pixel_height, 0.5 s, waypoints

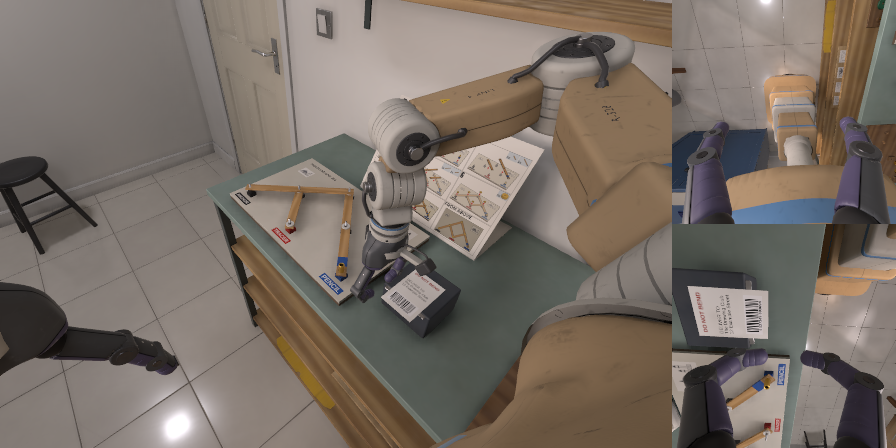R 80 499 372, 0 100 0, -74 0 -67, 34, tips 0 -25 130, 0 25 131. L -210 288 87, 0 100 -1, 76 0 65, 126, tips 0 75 146, 0 -74 147. Base. Head -40 42. Camera 639, 0 67 74, 100 0 0

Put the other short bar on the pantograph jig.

R378287140500500500501t500501500i500500500 L065420350500500500500 B338500500 E500500
